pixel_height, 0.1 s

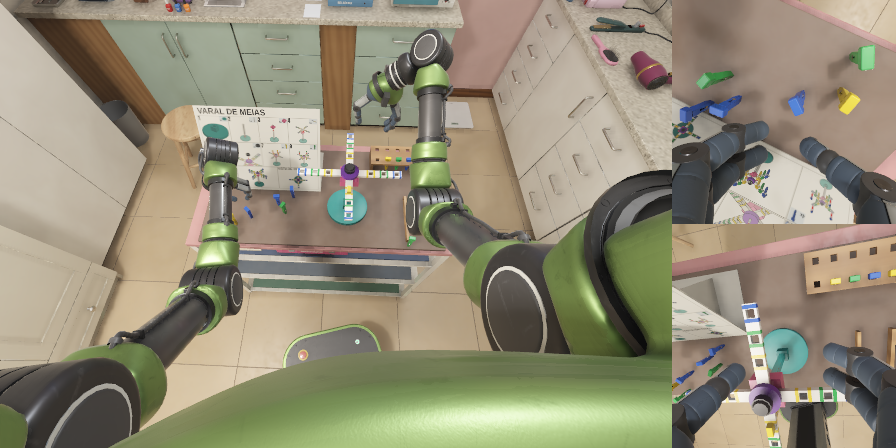R 108 597 617, -14 99 6, 99 15 -8, 65, tips 0 -42 145, 12 41 147, -12 41 147. L -316 788 485, 17 97 16, -94 21 -25, 26, tips 0 22 145, 12 -21 147, -12 -21 147. Base. Camera 934, 0 90 44, 100 0 0

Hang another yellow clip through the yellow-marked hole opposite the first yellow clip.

R372121338500500500501t500499500i500501500m500501500 L232202134493523511501t500501500i500500500m500500500 B500500500
